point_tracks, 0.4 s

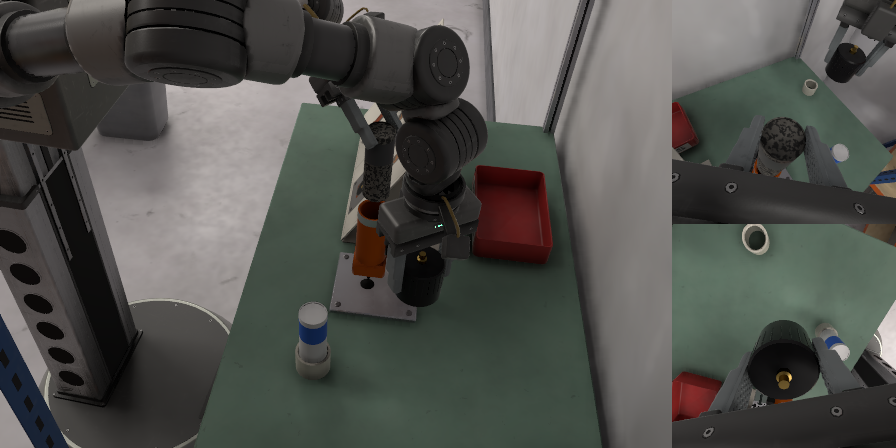R 105 62 848, -2 72 70, -91 27 -31, 59. L 68 -131 974, 48 88 -2, -79 41 -46, 41. Base. Camera 1704, 2 -72 -70
0: (430.1, 201.9, 0.764)
1: (445.5, 263.3, 0.860)
2: (390.6, 281.6, 0.835)
10: (342.1, 59.6, 0.976)
11: (365.5, 139.7, 0.960)
12: (397.6, 124.7, 0.988)
base: (0.000, 0.000, 0.000)

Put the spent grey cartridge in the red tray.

0: (429.6, 201.3, 0.763)
1: (441.8, 263.9, 0.858)
2: (393.7, 280.0, 0.836)
10: (341.8, 59.5, 0.977)
11: (367.7, 138.3, 0.962)
12: (394.7, 125.8, 0.985)
base: (0.022, 0.000, -0.004)
